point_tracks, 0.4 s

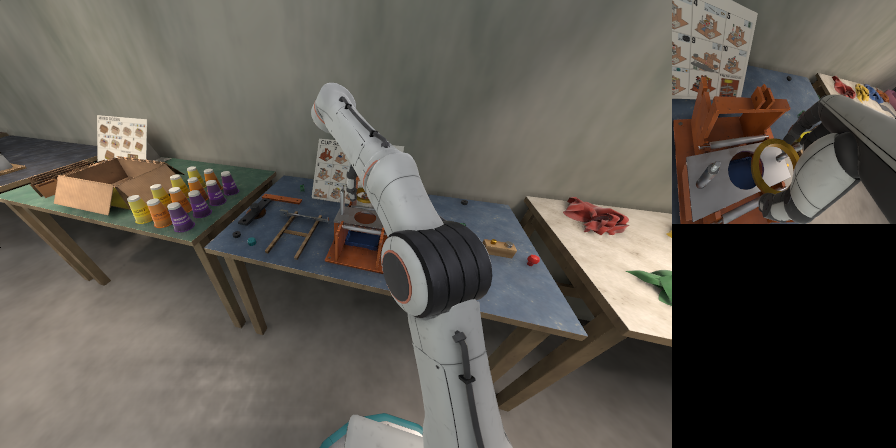R 103 -106 731, 1 80 59, 88 -29 38, 58, tips 21 13 177, 21 121 178, 9 64 90, -14 60 80, -31 59 72. Base. Head 15 37. Camera 606, 0 -80 -60
0: (369.6, 154.2, 0.659)
1: (356.6, 193.4, 0.716)
2: (376.3, 187.7, 0.745)
3: (0.021, 0.013, 0.177)
4: (0.021, 0.121, 0.178)
5: (0.009, 0.064, 0.090)
6: (-0.014, 0.060, 0.080)
7: (-0.031, 0.059, 0.072)
base: (0.000, 0.000, 0.000)
head: (0.264, 0.646)

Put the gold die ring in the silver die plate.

0: (368.0, 171.6, 0.711)
1: (357.6, 206.2, 0.771)
2: (372.4, 201.5, 0.795)
3: (0.022, 0.032, 0.175)
4: (0.022, 0.102, 0.177)
5: (0.009, 0.063, 0.090)
7: (-0.030, 0.059, 0.073)
